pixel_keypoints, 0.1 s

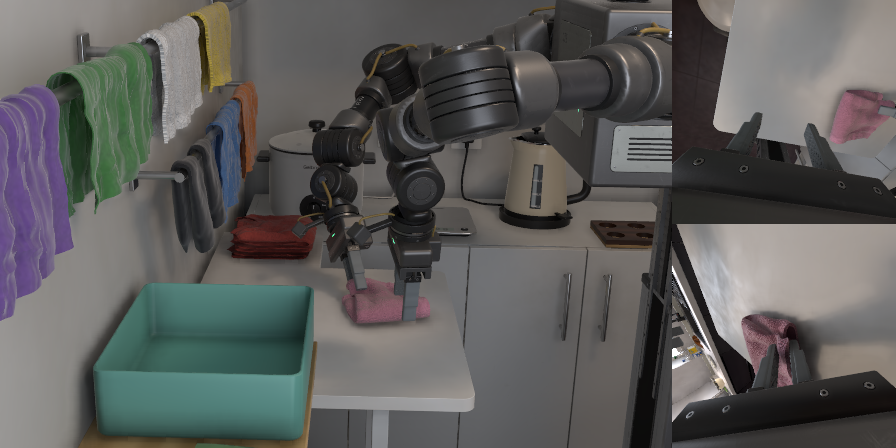R 41 115 1688, 22 90 -38, -26 43 87, 16. L 106 118 1413, -3 87 49, -12 -49 86, 60. Base. Camera 645, 1 -95 -30

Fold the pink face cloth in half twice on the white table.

R508501499526581495519597502 L573512500 B500500500
